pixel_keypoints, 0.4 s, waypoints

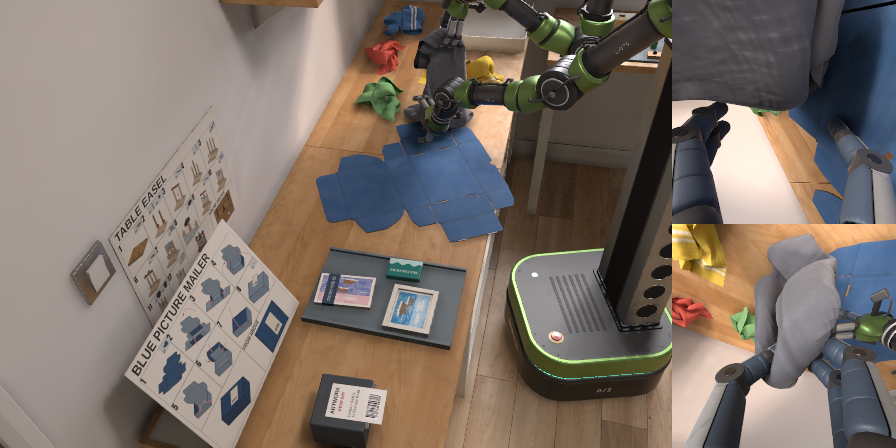R 322 -550 1868, -21 66 72, 21 75 -62, 3, tips 0 -2 143, 12 22 145, -12 15 148. L 263 -320 1945, -26 -15 95, 8 98 18, 111, tips 0 60 148, 12 -68 146, -12 -68 146. Base. Camera 1221, -10 -71 -70

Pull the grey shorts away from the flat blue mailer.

R618158464601211464603216467t500513492i500494498m500479491 L600352505585386506583316503t500538482i500500500m500500500 B500500500
